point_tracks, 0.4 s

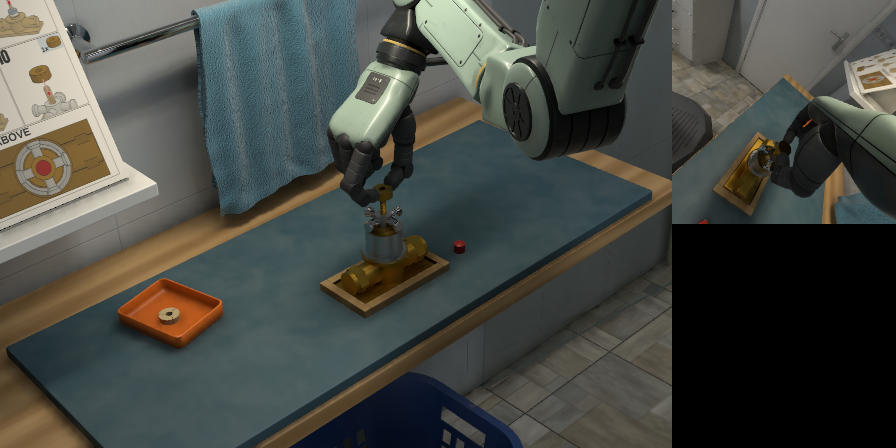R 55 -36 1315, 6 84 53, -70 42 -58, 9, tips 22 36 128, 24 74 130, 8 54 76, -13 52 67. Camera 814, -6 -85 -53
0: (374.9, 110.5, 1.251)
1: (385.8, 190.8, 1.323)
2: (370.8, 199.7, 1.306)
3: (0.022, 0.036, 0.128)
4: (0.024, 0.074, 0.130)
5: (0.008, 0.054, 0.076)
6: (-0.013, 0.052, 0.067)

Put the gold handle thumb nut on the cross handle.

0: (374.9, 116.2, 1.255)
1: (383.6, 197.2, 1.325)
2: (373.1, 203.5, 1.313)
3: (0.023, 0.042, 0.126)
4: (0.025, 0.068, 0.127)
5: (0.008, 0.053, 0.076)
